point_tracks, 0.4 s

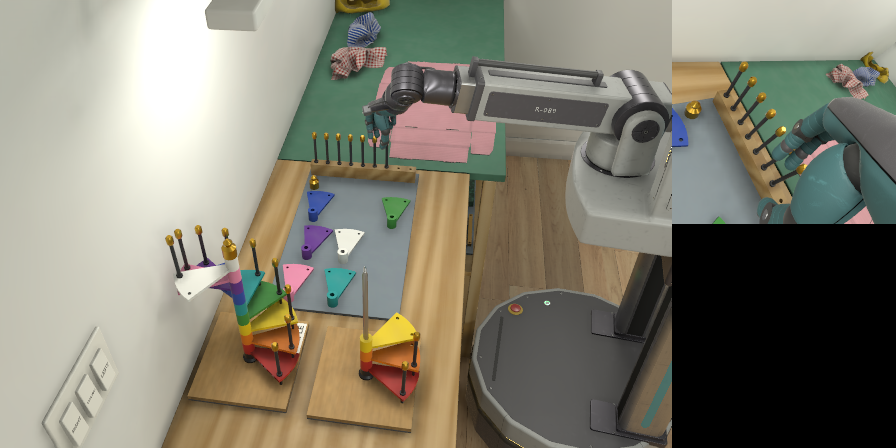R 102 -207 1639, 2 76 65, -35 -60 72, 36, tips 15 22 122, 24 73 123, 7 73 123, -9 32 78, -18 32 70. Base. Camera 1966, -4 -74 -67
0: (377.9, 93.9, 1.562)
1: (381.7, 143.6, 1.619)
2: (372.5, 132.0, 1.659)
3: (0.015, 0.022, 0.122)
4: (0.024, 0.073, 0.123)
5: (0.007, 0.073, 0.123)
6: (-0.009, 0.032, 0.078)
7: (-0.018, 0.032, 0.070)
base: (0.000, 0.000, 0.000)

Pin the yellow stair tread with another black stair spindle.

0: (385.4, 85.8, 1.637)
1: (387.2, 133.8, 1.694)
2: (383.5, 122.1, 1.736)
4: (0.024, 0.072, 0.123)
